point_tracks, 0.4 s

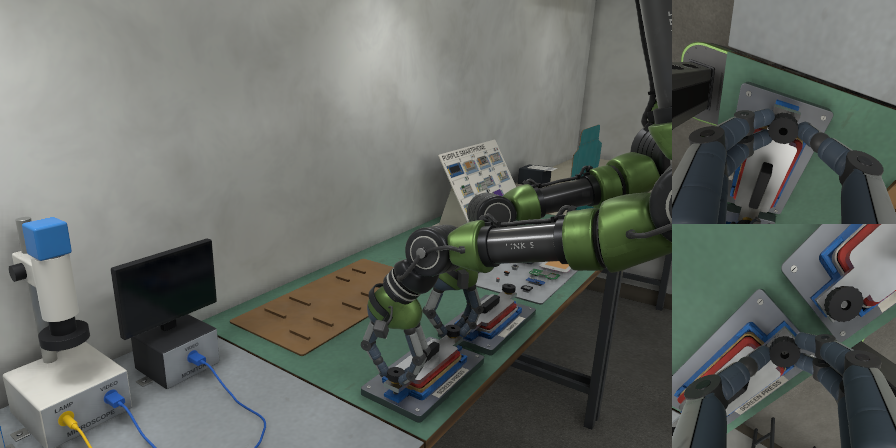R 227 201 1039, 5 95 31, 97 -11 21, 22, tips 0 -21 145, 12 19 147, -12 17 147. L 100 246 898, 5 96 29, -89 -9 45, 22, tips 0 21 146, 12 -18 147, -12 -18 146. Base. Camera 569, -1 -95 -30
0: (453.1, 269.2, 1.002)
1: (441.6, 327.8, 1.035)
2: (461.6, 324.5, 1.044)
3: (0.000, -0.021, 0.145)
4: (0.012, 0.019, 0.147)
5: (-0.012, 0.017, 0.147)
10: (393.3, 304.2, 0.864)
11: (383.0, 366.6, 0.907)
12: (406.3, 372.0, 0.888)
13: (0.000, 0.021, 0.146)
14: (0.012, -0.018, 0.147)
15: (-0.012, -0.018, 0.146)
base: (0.000, 0.000, 0.000)

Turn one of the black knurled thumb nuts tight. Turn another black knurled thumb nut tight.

0: (454.8, 269.9, 1.000)
1: (445.0, 331.9, 1.020)
2: (459.5, 320.7, 1.058)
3: (0.000, -0.028, 0.146)
4: (0.012, 0.025, 0.147)
5: (-0.012, 0.026, 0.147)
10: (393.7, 305.2, 0.860)
11: (379.4, 371.4, 0.894)
12: (410.8, 367.6, 0.900)
13: (0.000, 0.028, 0.145)
14: (0.012, -0.025, 0.147)
15: (-0.012, -0.024, 0.146)
